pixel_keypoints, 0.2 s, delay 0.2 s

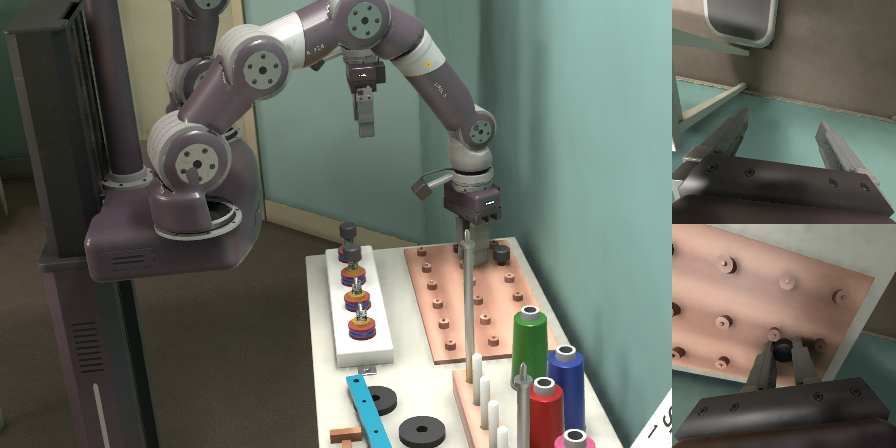R 227 49 1741, 7 91 40, -47 -33 82, 25. L 54 -198 2041, 7 91 41, -8 -40 91, 94. Base. Camera 776, -7 -91 -41

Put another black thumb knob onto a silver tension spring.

R631431494639538495625526493 L523257500524333500530361500 B500500500
